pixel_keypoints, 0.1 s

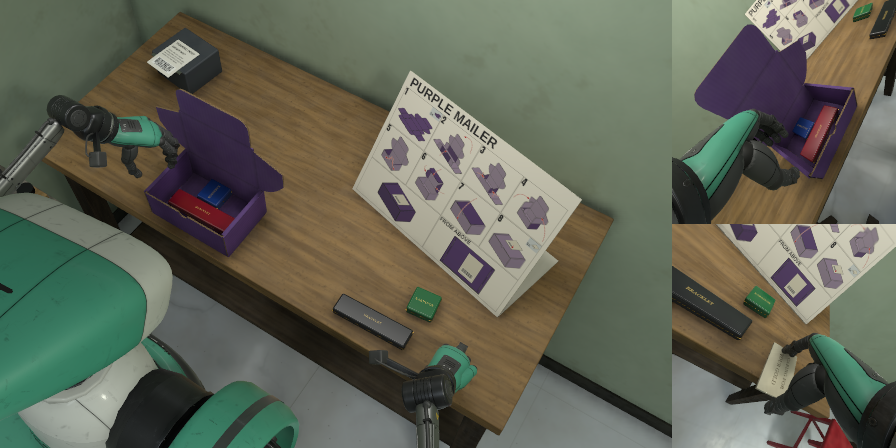R 191 288 1342, 2 54 84, 56 -70 44, 84, tips 14 1 126, 23 98 127, 6 101 125, -10 42 58, -22 41 53. L -364 -114 1445, 1 54 84, -91 36 -22, 50, tips 15 -14 124, 21 -80 125, 4 -80 125, -13 -80 122, -27 -82 109. Base. Camera 2103, 0 -54 -84

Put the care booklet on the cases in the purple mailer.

R609694505586768502615698505t500500500i501504499m501509500r500500500l500500500 L305355501300422500337404501t500500500i500500500m500499500r500500500l500500500
